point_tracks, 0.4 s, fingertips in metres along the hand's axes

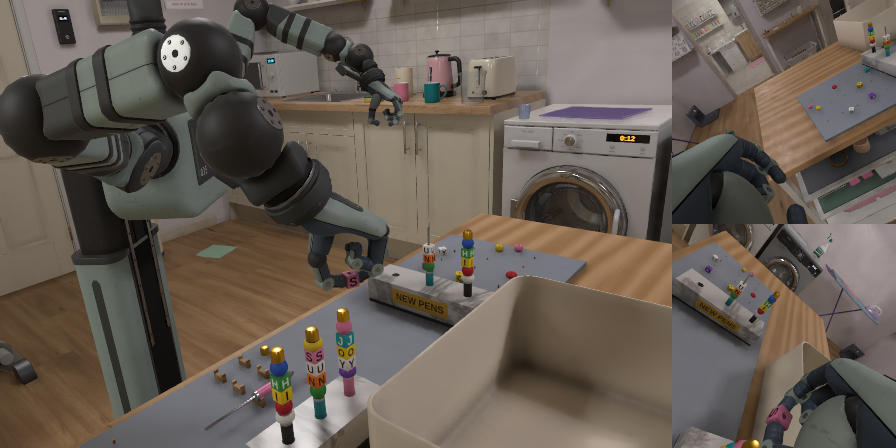R 18 65 536, 8 93 37, 90 -23 37, 4, tips 15 26 90, 15 49 92, 5 38 53, -9 36 47. L 115 -234 1254, -11 99 3, -84 -11 53, 13, tips 14 -21 90, 14 -58 92, 5 -36 62, -8 -34 55. Base. Camera 410, -8 -94 -32
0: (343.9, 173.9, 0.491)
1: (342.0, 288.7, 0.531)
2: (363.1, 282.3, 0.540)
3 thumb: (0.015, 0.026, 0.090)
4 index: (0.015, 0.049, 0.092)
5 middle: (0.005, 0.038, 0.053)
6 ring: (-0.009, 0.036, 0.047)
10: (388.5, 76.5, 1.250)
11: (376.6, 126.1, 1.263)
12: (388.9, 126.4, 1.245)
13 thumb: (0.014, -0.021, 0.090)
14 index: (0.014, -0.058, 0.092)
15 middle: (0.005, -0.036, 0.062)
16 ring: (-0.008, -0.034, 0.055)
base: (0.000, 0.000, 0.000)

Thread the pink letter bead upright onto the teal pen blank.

0: (393.4, 150.3, 0.583)
1: (391.7, 249.4, 0.623)
2: (404.4, 244.4, 0.633)
3 thumb: (0.015, 0.032, 0.088)
4 index: (0.016, 0.043, 0.089)
10: (388.6, 76.7, 1.250)
11: (376.7, 126.3, 1.263)
12: (389.1, 126.5, 1.245)
13 thumb: (0.014, -0.020, 0.090)
14 index: (0.015, -0.059, 0.091)
16 ring: (-0.008, -0.034, 0.054)
